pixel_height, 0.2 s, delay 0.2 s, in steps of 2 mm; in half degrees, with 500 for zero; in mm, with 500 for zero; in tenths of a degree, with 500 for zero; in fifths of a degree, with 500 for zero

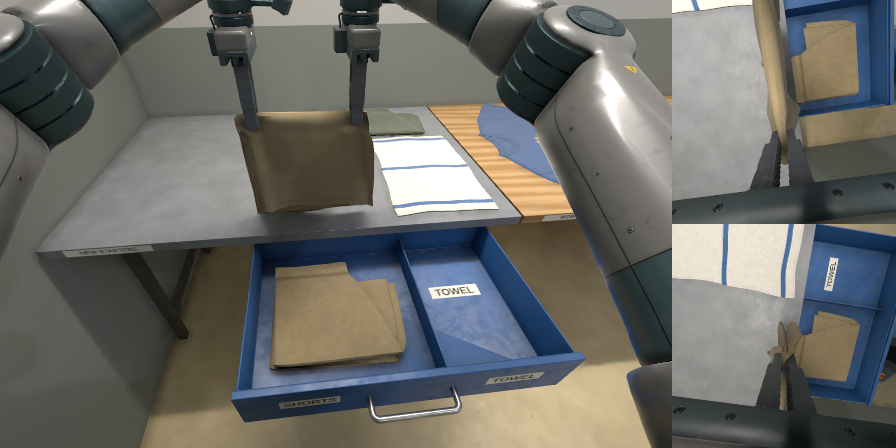R 41 255 621, 0 100 0, 11 0 -99, 8. L -168 255 599, 0 100 0, 10 0 -99, 10. Base. Head -7 41. Camera 1304, 0 66 75, 100 0 0

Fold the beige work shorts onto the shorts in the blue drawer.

R355116524500500500498 L252120525500500500498 B420481501
